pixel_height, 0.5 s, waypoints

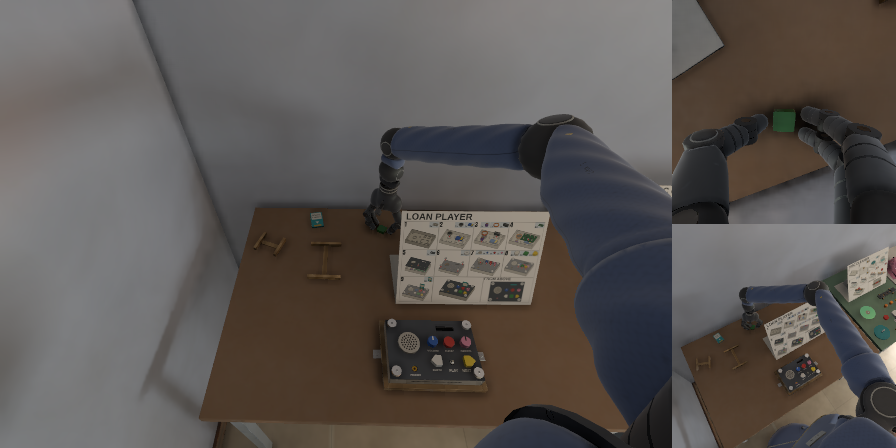R 170 899 806, 0 100 0, -85 0 53, 42, tips 0 -33 177, 15 31 178, -15 31 178. Base. Camera 923, 0 74 67, 100 0 0

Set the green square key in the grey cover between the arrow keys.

R381226021500500500484t500510500i500490500m500490500 B500500500
